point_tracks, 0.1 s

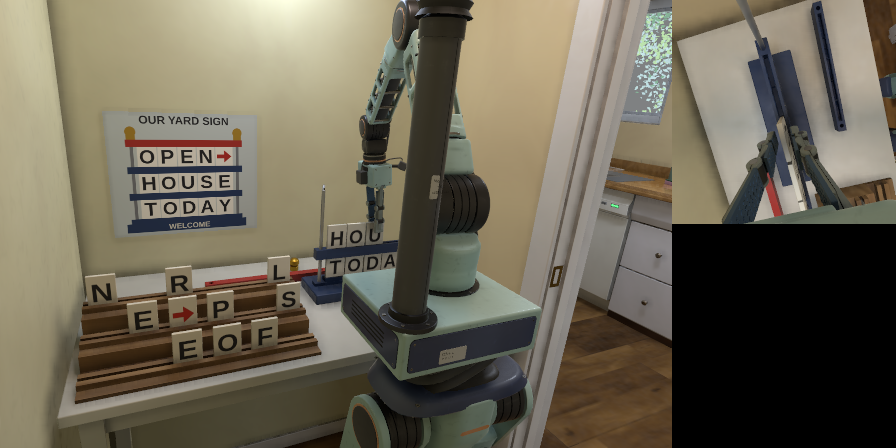R 115 -1 1264, 4 94 34, 40 30 -87, 24. Base. Camera 572, 6 -95 -30
0: (373.8, 183.0, 1.223)
1: (370.8, 220.5, 1.283)
2: (378.0, 225.0, 1.245)
base: (0.000, 0.000, 0.000)

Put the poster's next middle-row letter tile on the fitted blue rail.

0: (374.2, 174.5, 1.216)
1: (371.2, 212.9, 1.275)
2: (378.4, 217.1, 1.237)
